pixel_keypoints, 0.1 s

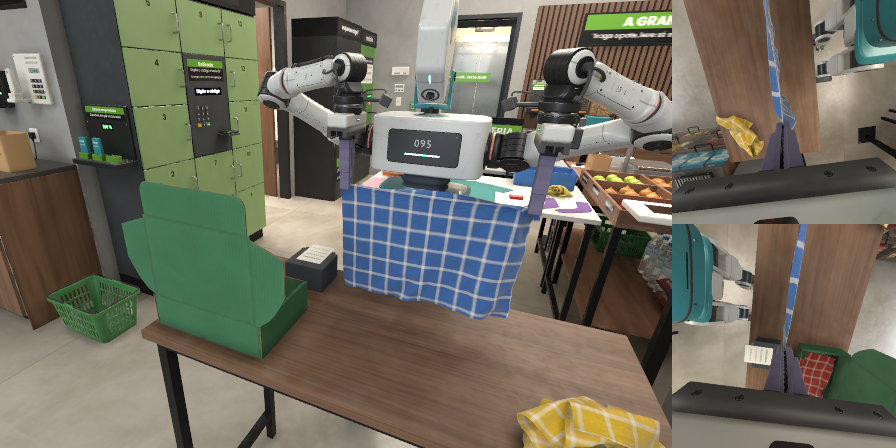R 24 -98 881, -2 93 36, -40 32 -86, 2. L 400 -33 727, -3 93 37, 40 -33 86, 2. Base. Camera 558, 2 -93 -36

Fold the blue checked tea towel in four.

R510363500510438497507440504 L712385499697473495698477502 B500500500
